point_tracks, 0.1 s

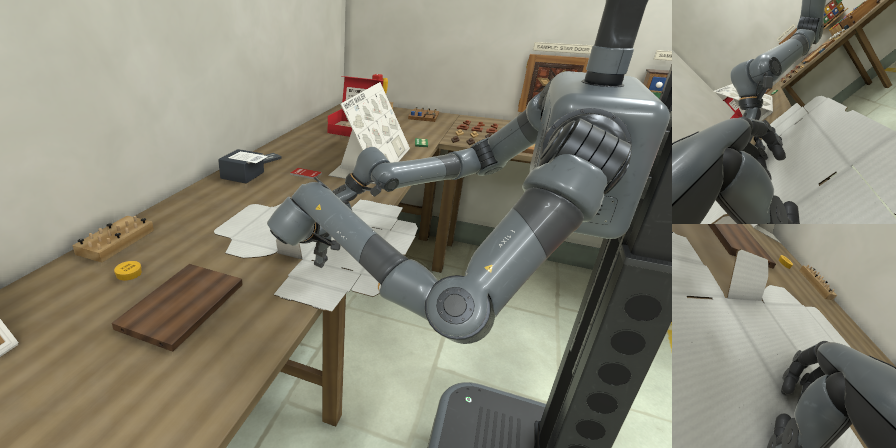R -8 18 1272, -3 88 47, -100 2 -9, 11, tips 17 25 105, 25 62 103, 6 44 72, -13 40 64. L -15 63 1053, 10 69 71, -36 69 -62, 30, tips 17 -15 108, 27 -78 109, 6 -44 75, -13 -40 67. Base. Camera 1395, 2 -88 -47
0: (333.4, 190.5, 1.216)
1: (337.8, 229.2, 1.273)
2: (326.9, 229.4, 1.270)
3: (0.017, 0.025, 0.105)
4: (0.025, 0.062, 0.103)
5: (0.006, 0.044, 0.072)
6: (-0.013, 0.040, 0.064)
10: (322.9, 213.5, 0.967)
11: (324.8, 257.6, 1.037)
12: (332.7, 242.0, 1.068)
13: (0.017, -0.015, 0.108)
14: (0.027, -0.078, 0.109)
15: (0.006, -0.044, 0.075)
16: (-0.013, -0.040, 0.067)
base: (0.000, 0.000, 0.000)

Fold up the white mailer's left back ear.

0: (332.7, 194.5, 1.222)
1: (340.1, 232.7, 1.281)
2: (323.4, 233.1, 1.277)
3: (0.017, 0.014, 0.108)
4: (0.027, 0.076, 0.109)
5: (0.006, 0.044, 0.074)
6: (-0.013, 0.040, 0.066)
10: (336.4, 228.3, 0.936)
11: (339.3, 270.4, 1.012)
12: (346.9, 253.1, 1.041)
13: (0.017, -0.015, 0.107)
base: (0.000, 0.000, 0.001)
